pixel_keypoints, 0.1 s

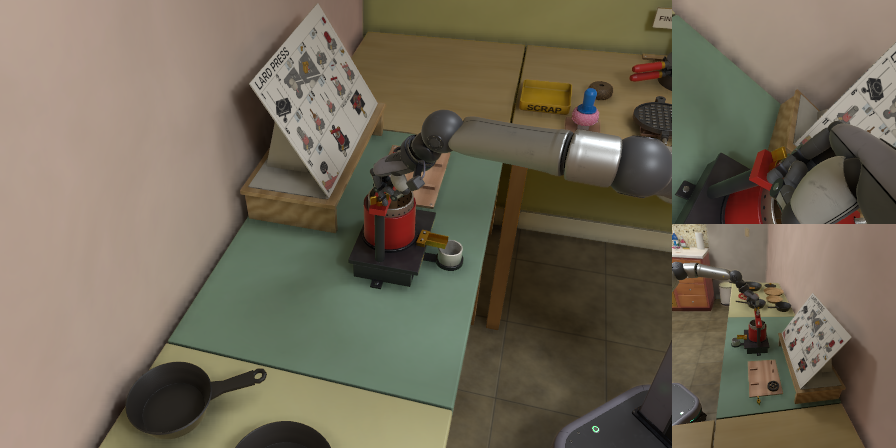R 96 -42 1179, 5 76 65, -82 -34 46, 0, tips 18 37 68, 14 44 105, 5 37 62, -8 34 56. Base. Camera 943, -5 -76 -65

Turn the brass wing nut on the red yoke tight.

R547386497552470497544463498t500500500i499500500m500500500r500500500 B500500500
